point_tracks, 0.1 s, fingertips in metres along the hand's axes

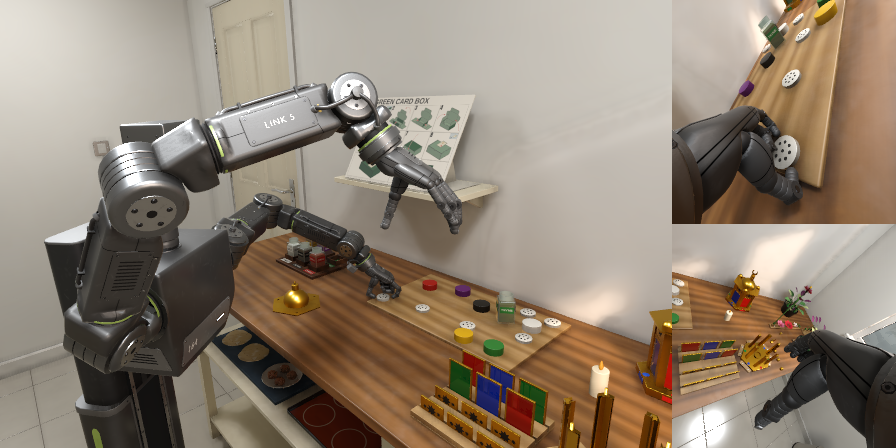R 123 -1 651, 5 96 29, 97 2 -23, 81, tips 13 -10 103, 18 89 104, 3 90 105, -11 90 102, -24 88 86. L 148 234 1367, 5 96 29, -99 1 13, 31, tips 12 -9 91, 13 -69 91, 5 -37 63, -8 -34 56, -18 -32 50. Base. Camera 1491, -5 -96 -29
0: (418.3, 140.6, 0.616)
1: (384.1, 222.0, 0.662)
2: (453.1, 223.1, 0.639)
3 thumb: (0.013, -0.010, 0.103)
4 index: (0.018, 0.089, 0.104)
5 middle: (0.003, 0.090, 0.105)
6 ring: (-0.011, 0.090, 0.102)
7 little: (-0.024, 0.088, 0.086)
10: (382.0, 262.3, 1.333)
11: (374.5, 298.1, 1.371)
12: (390.9, 298.3, 1.364)
13 thumb: (0.012, -0.009, 0.091)
14 index: (0.013, -0.069, 0.091)
15 middle: (0.005, -0.037, 0.063)
16 ring: (-0.008, -0.034, 0.056)
17 little: (-0.018, -0.032, 0.050)
base: (0.000, 0.000, 0.000)

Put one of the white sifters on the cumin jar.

0: (419.1, 140.7, 0.617)
1: (384.8, 221.9, 0.663)
2: (453.9, 223.1, 0.640)
10: (382.3, 263.5, 1.335)
11: (377.3, 299.3, 1.371)
12: (388.6, 299.4, 1.367)
13 thumb: (0.014, -0.021, 0.090)
14 index: (0.014, -0.058, 0.092)
15 middle: (0.005, -0.036, 0.062)
